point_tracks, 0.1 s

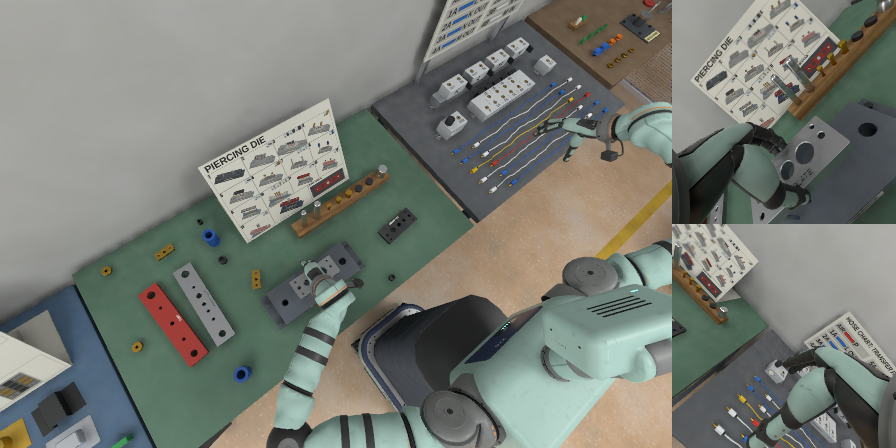R 580 -211 839, -8 36 93, -59 -77 24, 81, tips 13 -10 103, 20 89 104, 5 90 105. L -61 152 900, -6 37 93, 59 76 -26, 51, tips 13 -8 105, 20 -72 105, 5 -72 105. Base. Camera 1844, 8 -36 -93
0: (588.7, 113.6, 0.728)
1: (565.9, 157.6, 0.827)
2: (537.2, 131.1, 0.852)
3: (0.013, -0.010, 0.103)
4: (0.020, 0.089, 0.104)
5: (0.005, 0.090, 0.105)
10: (314.0, 266.0, 0.788)
11: (321.1, 286.0, 0.890)
12: (306.8, 266.0, 0.909)
13: (0.013, -0.008, 0.105)
14: (0.020, -0.072, 0.105)
15: (0.005, -0.072, 0.105)
base: (0.000, 0.000, 0.000)

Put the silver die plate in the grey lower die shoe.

0: (589.1, 113.7, 0.728)
1: (566.1, 157.7, 0.827)
2: (537.5, 131.2, 0.852)
10: (314.1, 266.6, 0.794)
11: (319.7, 284.3, 0.898)
12: (308.4, 268.6, 0.913)
13: (0.017, -0.052, 0.090)
14: (0.018, -0.046, 0.100)
15: (0.004, -0.050, 0.099)
